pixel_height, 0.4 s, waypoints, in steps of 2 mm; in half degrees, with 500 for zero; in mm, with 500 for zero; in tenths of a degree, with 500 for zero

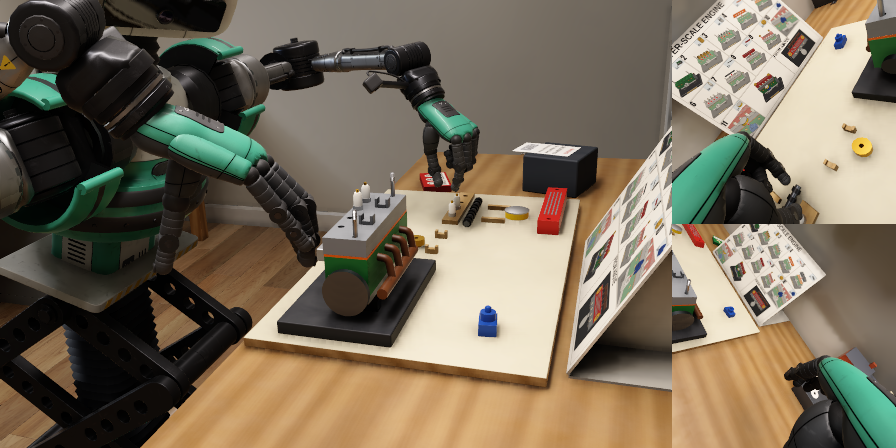R -99 229 583, 1 100 0, 99 -1 16, 96, tips 15 -12 123, 21 106 124, 4 106 125, -13 107 122, -28 104 102. L 168 363 1204, -1 100 0, -64 0 76, 11, tips 15 -28 125, 16 -65 126, 6 -43 74, -10 -40 66, -21 -39 60. Base. Camera 1256, -2 34 94, 100 6 0

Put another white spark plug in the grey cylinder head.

R233252514 L451183441500502500499t500500500i500500500m500500500r500500500l500500499
